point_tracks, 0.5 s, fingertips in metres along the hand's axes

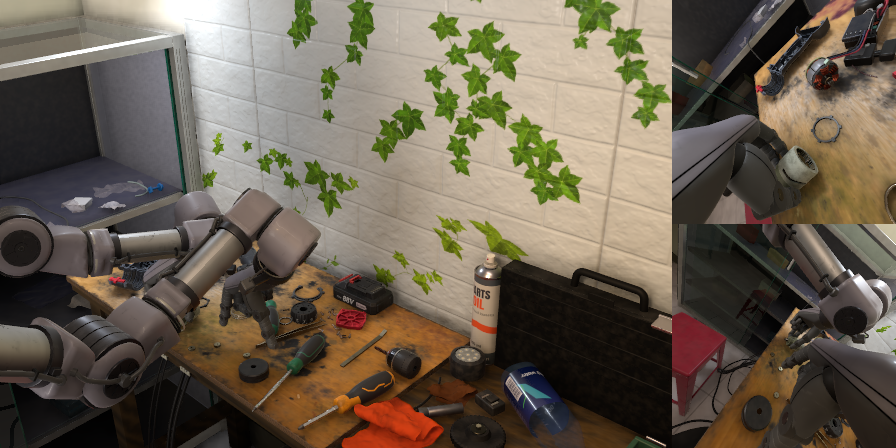R -145 175 1202, 3 90 43, -71 -28 64, 70, tips 15 -12 123, 26 103 125, 5 44 78, -11 40 66, -27 37 60. L -302 173 1385, 11 98 19, 84 1 -54, 33, tips 14 -21 124, 23 -72 125, 5 -65 125, -12 -42 56, -28 -40 52. Base. Camera 1462, -3 -90 -43
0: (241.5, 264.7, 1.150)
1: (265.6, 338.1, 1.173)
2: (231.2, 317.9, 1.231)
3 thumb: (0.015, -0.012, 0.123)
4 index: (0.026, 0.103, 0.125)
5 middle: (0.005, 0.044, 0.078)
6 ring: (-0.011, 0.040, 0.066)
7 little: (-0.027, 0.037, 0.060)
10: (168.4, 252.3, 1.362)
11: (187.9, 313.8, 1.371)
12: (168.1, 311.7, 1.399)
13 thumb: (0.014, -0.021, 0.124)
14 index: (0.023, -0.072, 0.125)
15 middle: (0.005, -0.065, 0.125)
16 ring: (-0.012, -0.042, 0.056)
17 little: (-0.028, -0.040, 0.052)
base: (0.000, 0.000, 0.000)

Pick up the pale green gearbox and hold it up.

0: (244.4, 265.5, 1.146)
1: (264.7, 338.8, 1.169)
2: (236.5, 319.7, 1.224)
3 thumb: (0.015, -0.004, 0.124)
4 index: (0.025, 0.095, 0.126)
5 middle: (0.005, 0.044, 0.075)
10: (167.5, 243.0, 1.356)
11: (184.2, 304.6, 1.369)
12: (170.0, 303.1, 1.389)
13 thumb: (0.019, -0.063, 0.107)
14 index: (0.021, -0.051, 0.119)
15 middle: (0.005, -0.045, 0.115)
16 ring: (-0.011, -0.042, 0.056)
17 little: (-0.027, -0.039, 0.052)
